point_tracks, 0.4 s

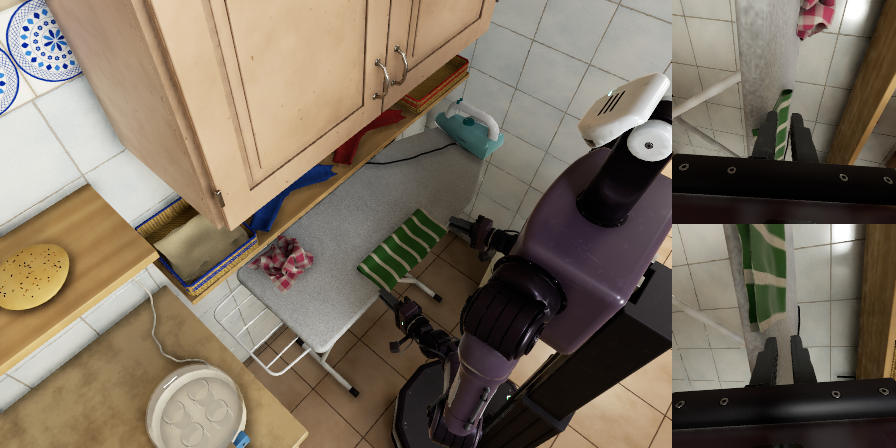R 379 -5 1519, -79 -37 49, -14 -67 -73, 14. L 140 206 1371, -59 -53 61, -14 -67 -73, 14. Base. Camera 2140, -2 -58 -81
0: (487.6, 235.7, 1.460)
1: (452.1, 224.9, 1.531)
2: (452.6, 217.8, 1.506)
10: (411.3, 320.9, 1.298)
11: (382.6, 290.4, 1.359)
12: (383.3, 296.9, 1.383)
base: (0.000, 0.000, 0.000)

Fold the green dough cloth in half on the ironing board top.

0: (495.9, 238.8, 1.453)
1: (459.9, 227.8, 1.524)
2: (460.5, 220.8, 1.499)
10: (411.1, 331.4, 1.281)
11: (382.1, 300.0, 1.341)
12: (382.8, 306.4, 1.366)
